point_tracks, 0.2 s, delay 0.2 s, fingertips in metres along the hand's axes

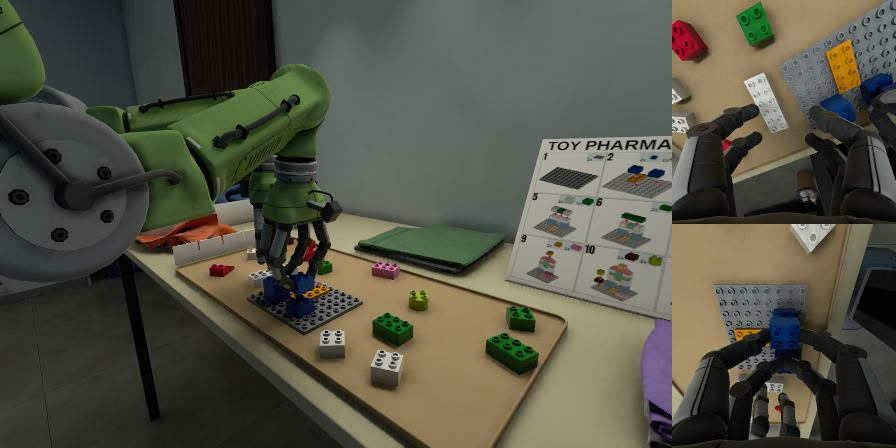R -68 77 518, -7 94 33, -70 19 -69, 25, tips 19 -19 145, 18 21 146, -18 4 145, -18 -5 145. L -124 50 624, -1 97 23, 25 23 -94, 55, tips 18 35 146, 18 -36 146, -18 -34 147, -18 35 146. Base. Camera 1031, -3 -97 -24
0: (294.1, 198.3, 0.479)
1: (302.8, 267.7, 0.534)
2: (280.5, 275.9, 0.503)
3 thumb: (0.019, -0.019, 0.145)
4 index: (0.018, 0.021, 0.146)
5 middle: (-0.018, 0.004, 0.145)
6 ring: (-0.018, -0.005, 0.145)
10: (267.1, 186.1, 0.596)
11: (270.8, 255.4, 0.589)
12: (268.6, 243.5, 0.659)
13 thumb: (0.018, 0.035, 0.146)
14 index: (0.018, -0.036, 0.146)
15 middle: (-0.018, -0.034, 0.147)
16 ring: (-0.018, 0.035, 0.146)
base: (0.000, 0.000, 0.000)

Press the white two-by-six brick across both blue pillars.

0: (293.3, 206.0, 0.483)
1: (298.6, 275.3, 0.533)
2: (283.7, 280.8, 0.513)
3 thumb: (0.019, 0.013, 0.128)
4 index: (0.016, -0.025, 0.117)
5 middle: (-0.018, -0.037, 0.111)
6 ring: (-0.018, 0.036, 0.111)
10: (266.6, 189.8, 0.617)
11: (277.6, 255.8, 0.613)
12: (264.4, 246.0, 0.675)
14 index: (0.018, -0.035, 0.146)
15 middle: (-0.018, -0.034, 0.146)
